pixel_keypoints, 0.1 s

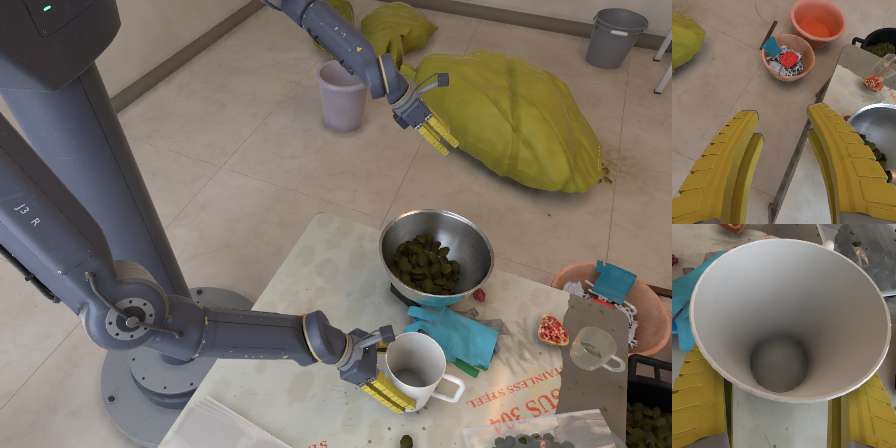R 146 313 943, 81 43 41, -5 74 -68, 100. L 272 -204 1129, 72 53 45, 8 59 -81, 51. Camera 979, 0 -68 -73

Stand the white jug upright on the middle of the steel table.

R524697501568681504571772497 L577329500613384503605367497
